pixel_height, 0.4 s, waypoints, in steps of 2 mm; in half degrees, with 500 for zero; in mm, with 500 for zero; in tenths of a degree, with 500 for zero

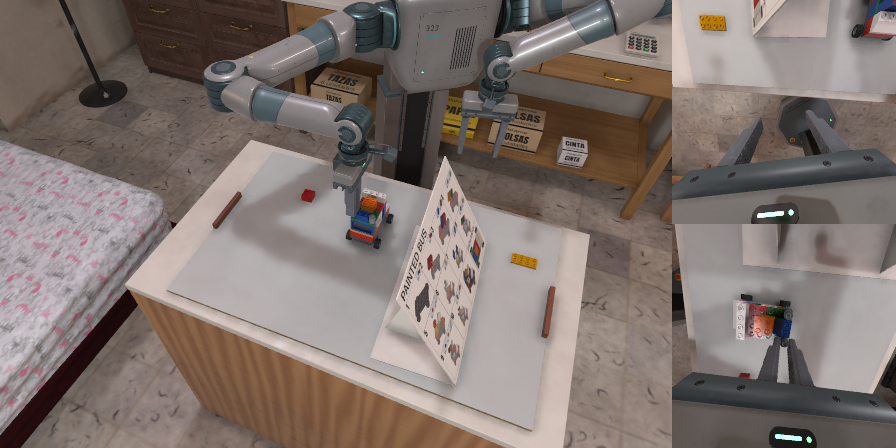R 23 876 823, 0 100 0, -41 0 -91, 14. L 365 844 1004, 0 100 0, -98 0 20, 80. Base. Camera 1876, -2 75 66, 100 2 0

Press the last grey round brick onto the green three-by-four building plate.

R352209496500500500486 L477149516501500500500 B500500500
